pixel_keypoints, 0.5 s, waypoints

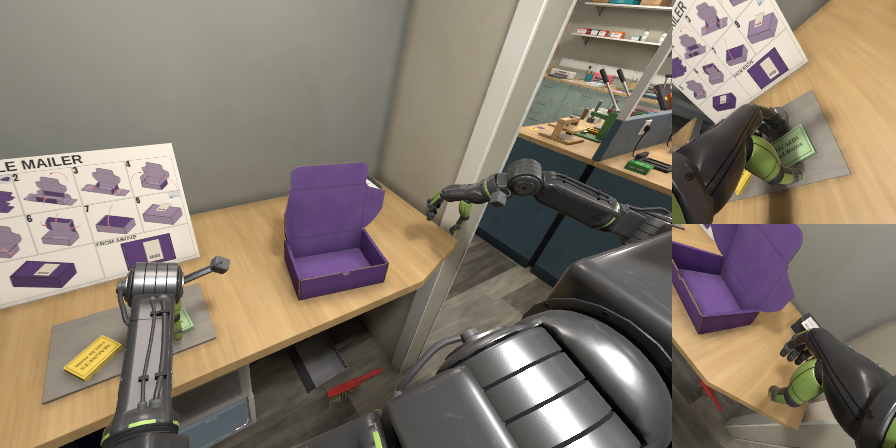R 284 -5 841, -21 74 64, -77 -52 36, 51, tips 15 14 124, 21 80 125, 4 79 125, -12 80 121, -28 82 109. L -334 190 632, -10 81 57, 64 50 -59, 79, tips 15 -4 125, 21 -97 125, 4 -98 125, -12 -89 121, -27 -89 109. Base. Camera 1454, 10 -81 -58

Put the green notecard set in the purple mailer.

R626441499615505501595486497t500500500i500500500m500500500r500500500l500499500 L312575487334664492320618486t500500500i500507500m500508500r500500500l500498499 B500500500
